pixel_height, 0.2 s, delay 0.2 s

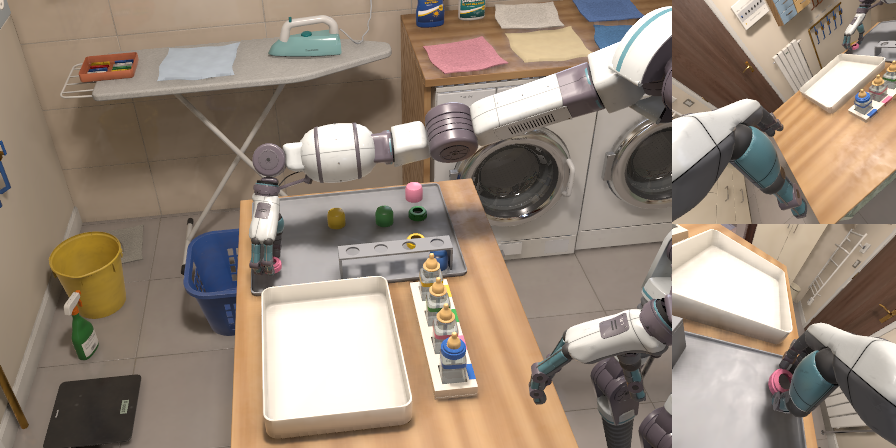R -238 1218 1477, -1 100 1, -28 1 -96, 42, tips 21 27 153, 30 90 155, 6 89 154. L 323 916 771, 0 100 -1, 99 0 -13, 119, tips 21 14 152, 30 -130 154, 6 -130 154. Base. Camera 1268, -4 60 80, 100 6 0

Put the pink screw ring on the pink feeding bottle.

R270256061500500500485t501517497i500488498m500495499 L588388352 B500500500
